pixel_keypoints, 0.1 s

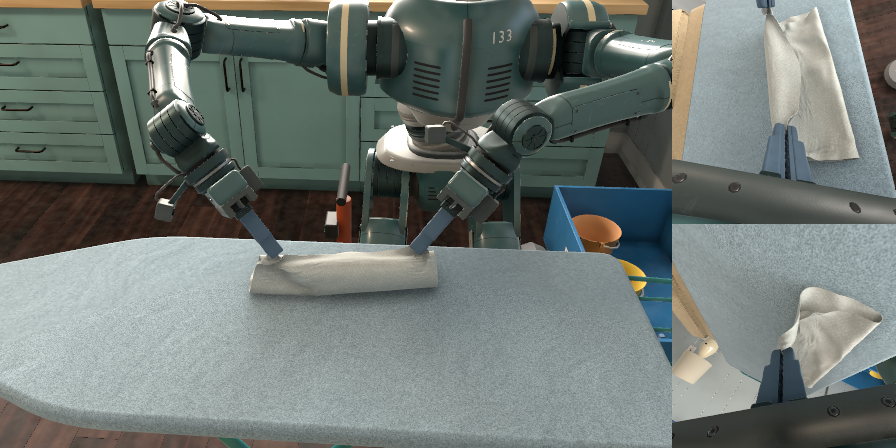R -91 34 885, 60 78 20, -27 -4 96, 2. L 120 28 885, -60 75 29, 30 -13 94, 2. Camera 1484, -1 -83 -56

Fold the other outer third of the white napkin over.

R382440523439533530433535523 L639436528585528524580528531
